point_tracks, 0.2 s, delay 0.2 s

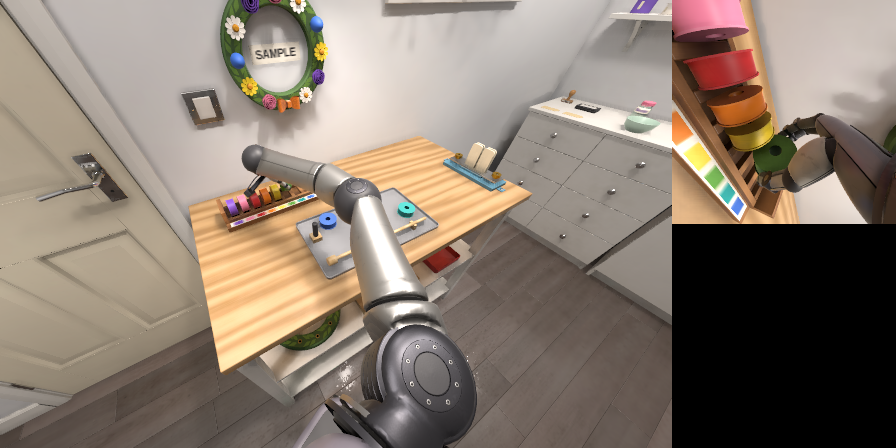R -176 -142 754, 45 39 80, -51 -62 59, 50, tips 12 7 105, 20 70 105, 5 69 105, -9 36 47. Base. Head -50 45. Camera 518, 0 -70 -71
0: (256.7, 158.6, 0.658)
1: (286.8, 186.3, 0.733)
2: (279.0, 175.7, 0.775)
3: (0.012, 0.007, 0.105)
4: (0.020, 0.070, 0.105)
5: (0.005, 0.069, 0.105)
6: (-0.009, 0.036, 0.047)
base: (0.000, 0.000, 0.000)
head: (-0.881, 0.792)

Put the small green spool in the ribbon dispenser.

0: (257.2, 162.5, 0.665)
1: (286.6, 187.6, 0.746)
2: (280.3, 179.2, 0.778)
3: (0.013, 0.025, 0.103)
4: (0.019, 0.062, 0.105)
5: (0.005, 0.060, 0.104)
